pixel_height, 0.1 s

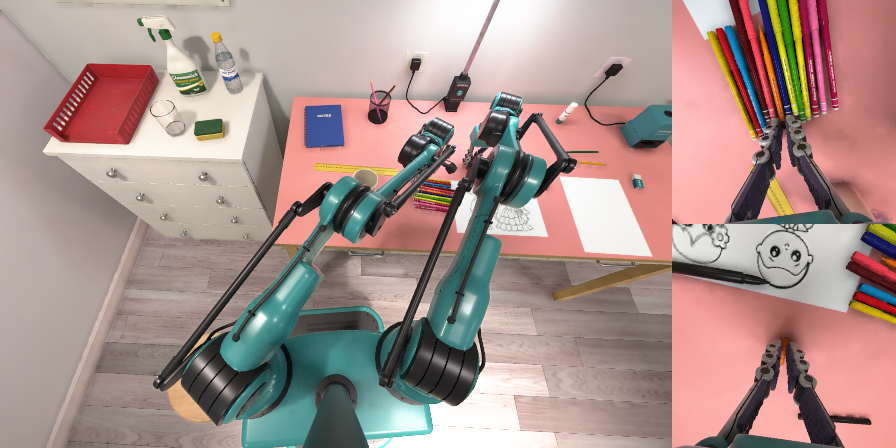R 487 836 664, 0 100 0, -100 0 5, 8. L 277 835 563, 0 100 0, -23 0 -97, 6. Camera 855, 0 90 44, 100 0 0

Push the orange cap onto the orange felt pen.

R468162019500500500492 L414185020500500500494
